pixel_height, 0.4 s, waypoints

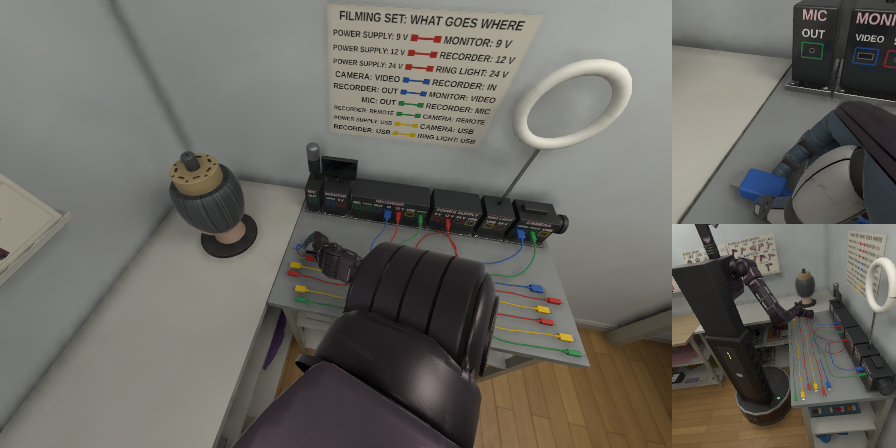R -99 686 442, -63 76 16, 22 -2 98, 7, tips 15 25 105, 13 54 105, 5 36 61, -8 34 54, -18 32 49. Base. Head -59 52. Camera 697, 0 79 61, 100 0 0

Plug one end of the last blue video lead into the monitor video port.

R303247010500500500493t499510497i501491498m500500496r500500497l501500497 B500500500
